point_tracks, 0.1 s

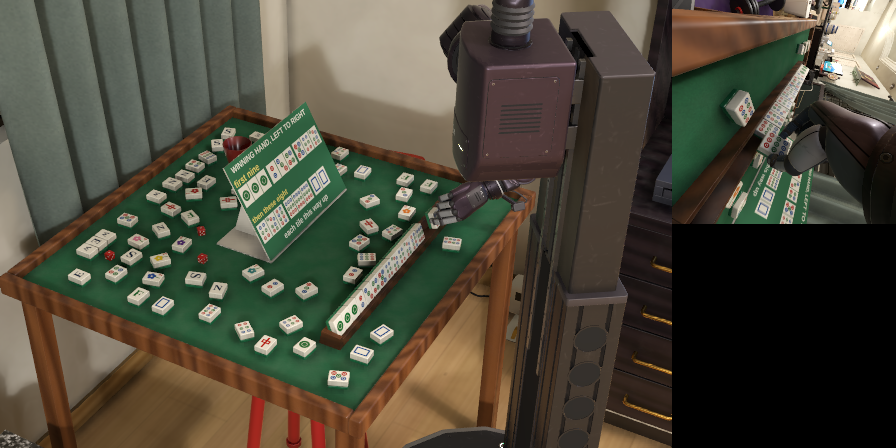R 210 -17 2304, -73 22 64, -49 50 -72, 13, tips 14 21 104, 14 56 105, 6 38 53, -8 36 46, -19 35 43. Base. Camera 1367, 0 -82 -57
0: (482.7, 201.6, 2.227)
1: (438.9, 210.8, 2.316)
2: (432.2, 218.7, 2.292)
3: (0.014, 0.021, 0.104)
4: (0.014, 0.056, 0.105)
5: (0.006, 0.038, 0.053)
6: (-0.008, 0.036, 0.046)
7: (-0.019, 0.035, 0.043)
base: (0.000, 0.000, 0.000)

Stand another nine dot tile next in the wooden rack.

0: (480.8, 203.9, 2.231)
1: (435.8, 214.6, 2.316)
2: (431.8, 219.3, 2.301)
3: (0.016, 0.039, 0.099)
4: (0.016, 0.038, 0.099)
6: (-0.008, 0.035, 0.047)
7: (-0.018, 0.035, 0.043)
